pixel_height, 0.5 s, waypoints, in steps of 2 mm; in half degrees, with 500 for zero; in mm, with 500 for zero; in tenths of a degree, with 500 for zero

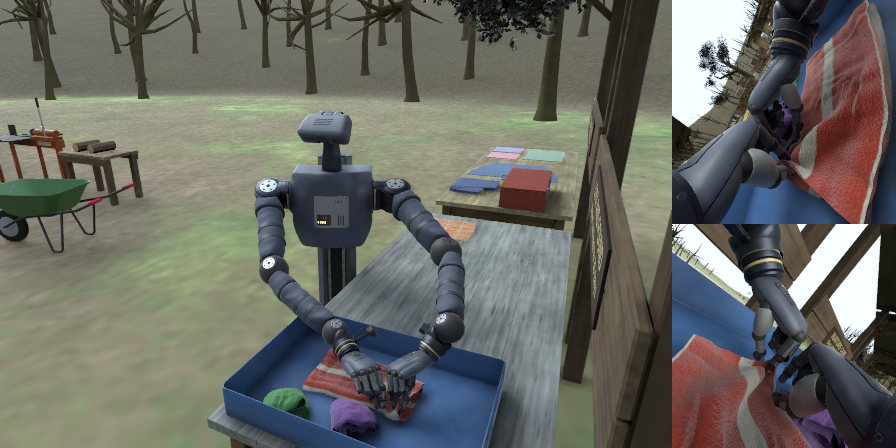R 89 782 871, 28 78 -56, 35 -63 -69, 5, tips 15 32 124, 16 61 126, 6 43 75, -10 40 66, -22 39 60. L 133 779 863, -14 92 -38, 97 21 15, 0, tips 14 -37 125, 16 -54 126, 6 -45 63, -10 -43 56, -22 -42 51. Base. Camera 1616, -1 34 94, 100 2 0

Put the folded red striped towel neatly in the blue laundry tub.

R378402417500500500501t500500500i500500500m500500500r500500500l500500500 L397404419499499501500t506458478i509541474m500500500r500500500l501501500
